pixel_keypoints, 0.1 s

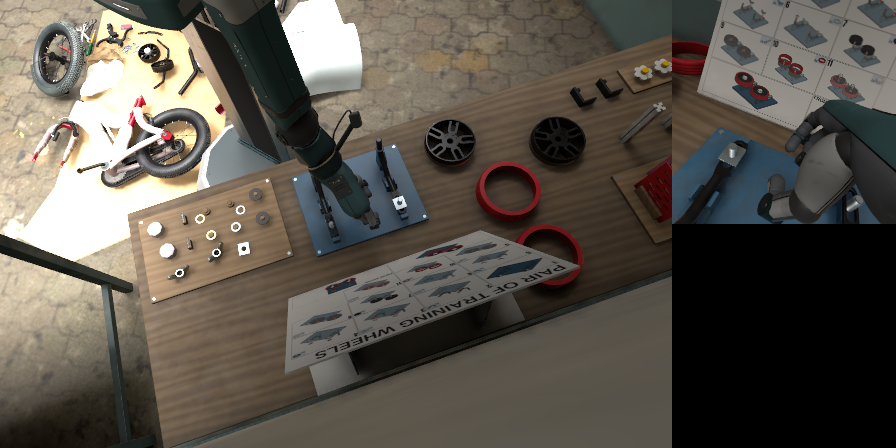R 76 -36 833, 48 19 85, 27 90 -35, 19, tips 17 23 106, 17 71 107, 6 43 74. Base. Camera 825, -7 -34 -94

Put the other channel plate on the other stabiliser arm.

R481458496509471496513492499t500500500i500500500m500501499 B500500500
